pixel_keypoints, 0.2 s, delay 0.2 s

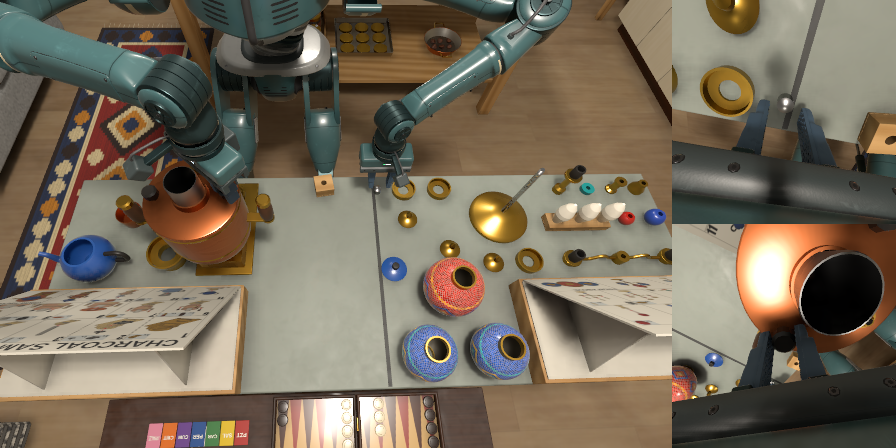R -183 -56 582, -2 43 90, -76 -59 26, 24. L 106 -101 857, -2 44 90, -100 2 -3, 31. Base. Camera 770, 2 -44 -90

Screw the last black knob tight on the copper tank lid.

R366379502386463497392434506 L550390500 B500500500
